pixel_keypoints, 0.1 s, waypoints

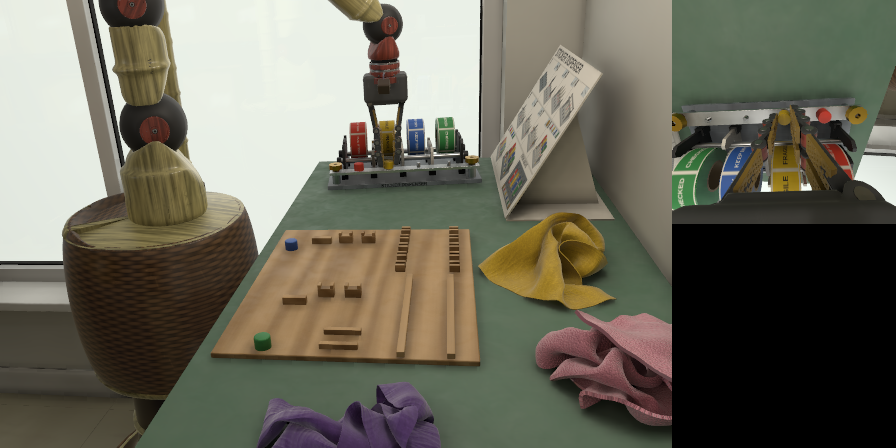R 115 -151 1409, 7 93 36, -100 5 8, 20. Camera 450, -7 -93 -36

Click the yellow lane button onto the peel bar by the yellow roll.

R549322502556402503547403502
